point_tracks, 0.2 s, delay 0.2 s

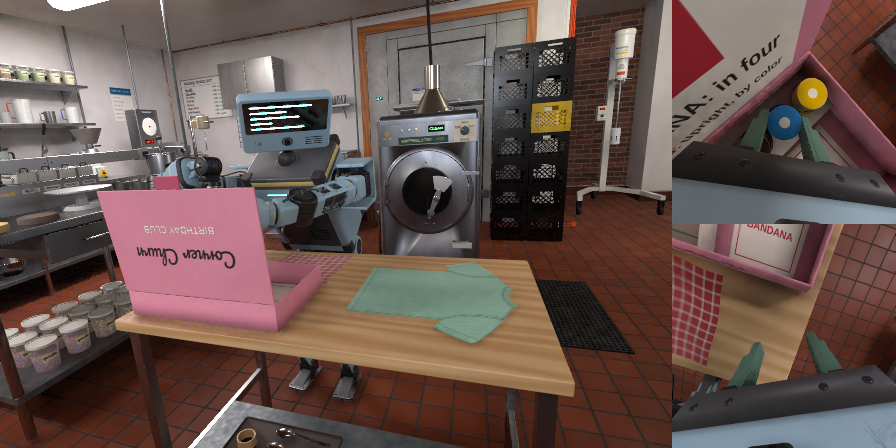R -418 8 1299, 11 99 3, -98 12 -16, 60. L -450 169 1009, -41 91 9, -27 -21 94, 41. Base. Camera 436, -7 -97 -24
0: (210.5, 191.0, 1.295)
1: (226.5, 224.0, 1.305)
2: (202.9, 226.7, 1.293)
10: (185.0, 245.6, 0.998)
11: (169.9, 281.6, 1.038)
12: (166.5, 290.0, 0.980)
base: (0.000, 0.000, 0.000)

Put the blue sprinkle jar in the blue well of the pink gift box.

0: (210.5, 190.9, 1.295)
1: (226.5, 224.0, 1.306)
2: (202.9, 226.7, 1.293)
10: (185.3, 246.8, 0.999)
11: (170.0, 283.4, 1.034)
12: (167.1, 290.5, 0.986)
